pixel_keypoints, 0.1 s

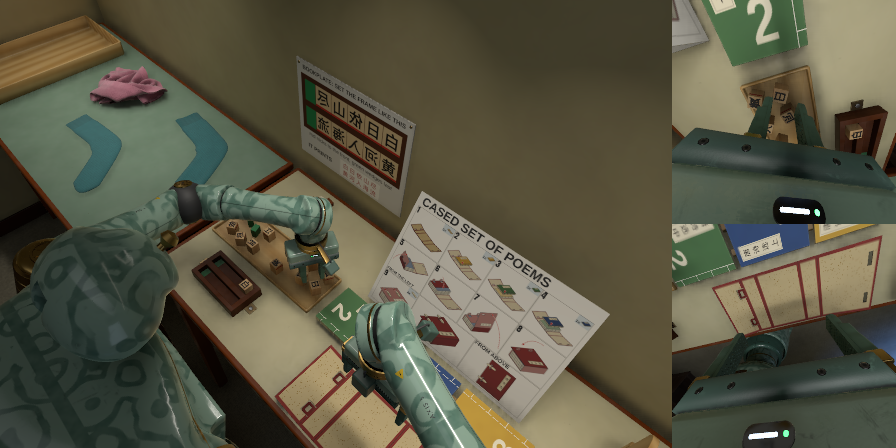R 64 279 784, -2 65 76, 68 56 -46, 110. L -55 119 1091, -2 65 76, -96 21 -21, 32. Base. Camera 994, 1 -64 -77

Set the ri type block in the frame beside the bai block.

R543701500 L476533509466583509487575508 B500500500
